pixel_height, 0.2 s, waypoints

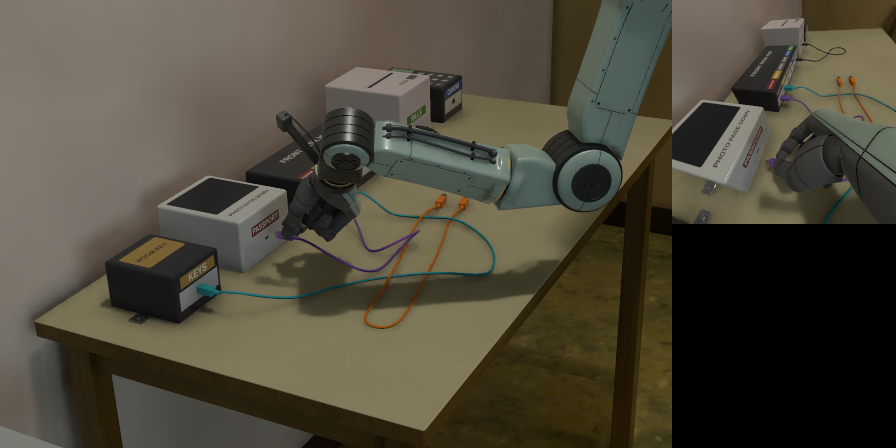R -106 742 1571, -62 78 9, 49 30 82, 0, tips 27 59 144, 27 79 151, 7 49 78, -13 45 71. Base. Camera 805, -2 42 91, 100 5 0

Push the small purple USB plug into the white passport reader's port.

R291226072471500514500t499510495i500486496m500500500r500500500 B500500500
